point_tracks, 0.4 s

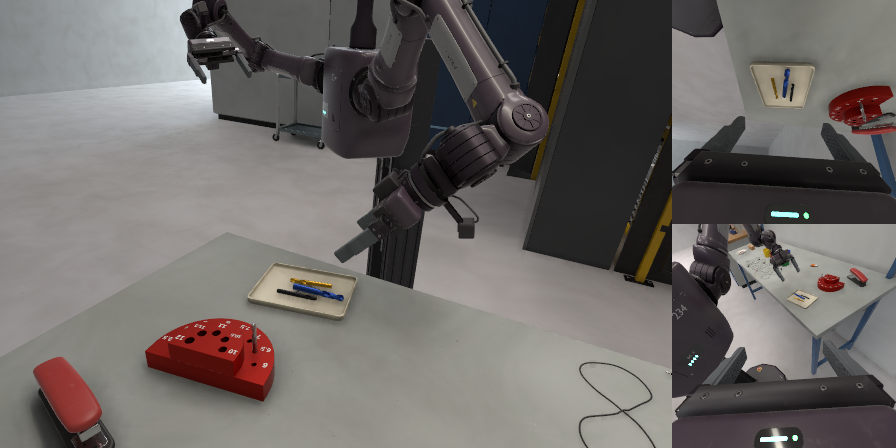R -280 -381 1023, 50 78 -37, -82 30 -49, 110. L 32 20 636, -69 53 49, -32 39 -86, 110. Camera 418, 5 -90 -42
0: (206.9, 44.5, 1.067)
1: (248.7, 70.7, 1.055)
2: (200.1, 76.8, 0.992)
10: (414.8, 192.9, 0.577)
11: (342.4, 254.1, 0.580)
12: (365.5, 220.1, 0.693)

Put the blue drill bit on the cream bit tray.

done
